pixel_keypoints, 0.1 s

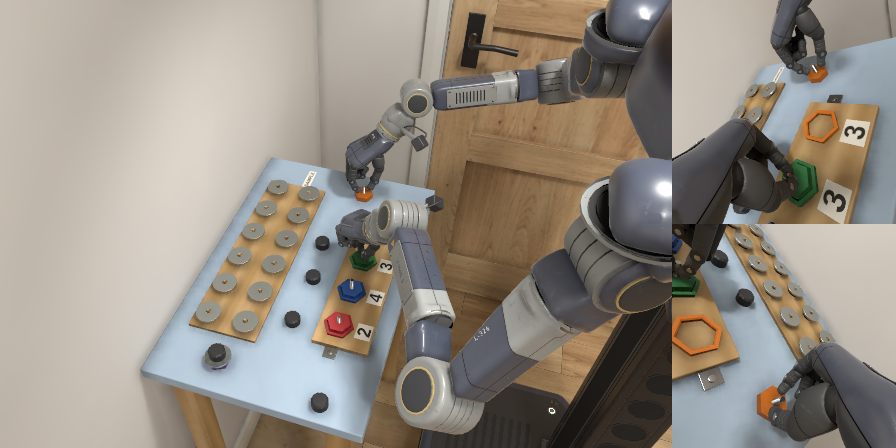R 64 -86 1345, 1 70 71, -96 21 -19, 6, tips 15 31 125, 15 62 125, 7 43 74, -10 40 66, -21 39 59. L 55 55 1193, -3 67 74, 54 63 -56, 0, tips 15 -37 124, 16 -54 126, 7 -45 63, -10 -43 56, -22 -42 51. Base. Camera 935, 0 -70 -72

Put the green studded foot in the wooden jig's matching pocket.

R528381500530441500522444501t500505500i500496500m500500500r500500500l500500500 L530478500530544499522532501t500501500i501500500m500500500r500501500l500501500 B500500500
